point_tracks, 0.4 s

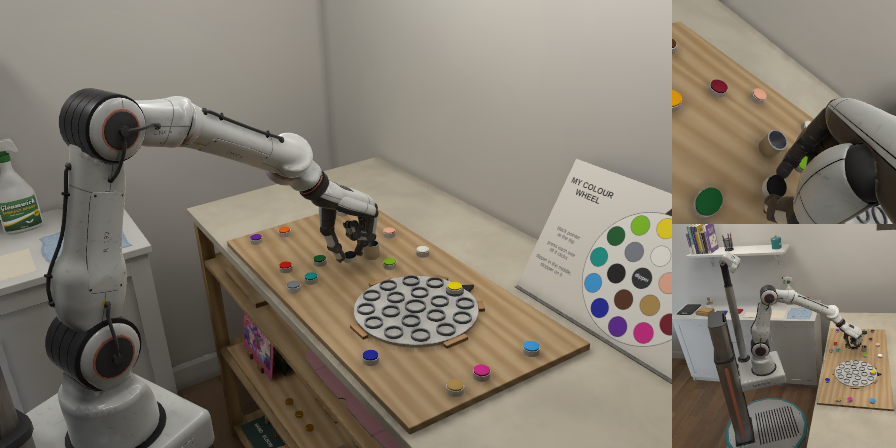R 31 59 1564, 7 89 44, 88 -27 39, 11, tips 21 43 177, 22 89 178, 9 62 98, -14 57 88, -30 57 79. Base. Camera 805, -7 -90 -44
0: (345.2, 200.7, 1.511)
1: (342.7, 251.7, 1.557)
2: (355.0, 247.7, 1.570)
3: (0.021, 0.043, 0.177)
4: (0.022, 0.089, 0.178)
5: (0.009, 0.062, 0.098)
6: (-0.014, 0.057, 0.088)
7: (-0.030, 0.057, 0.079)
base: (0.000, 0.000, 0.000)

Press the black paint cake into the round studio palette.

0: (365.9, 202.3, 1.436)
1: (365.3, 255.3, 1.484)
2: (373.0, 252.3, 1.493)
3: (0.022, 0.054, 0.174)
4: (0.023, 0.081, 0.175)
5: (0.009, 0.062, 0.093)
6: (-0.014, 0.058, 0.082)
7: (-0.030, 0.058, 0.075)
